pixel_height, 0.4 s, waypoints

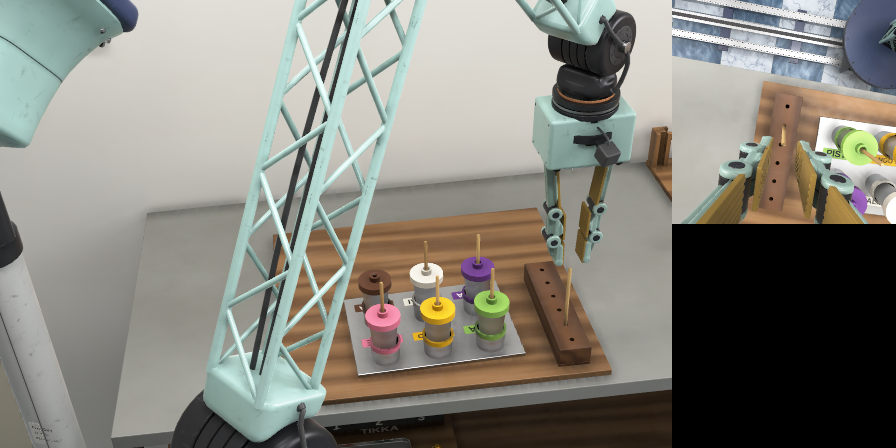R 295 851 1134, -1 100 0, -99 -1 -11, 28. Base. Camera 1047, -4 57 82, 100 7 0

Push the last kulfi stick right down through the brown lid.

R567267153500500499500 B500500500
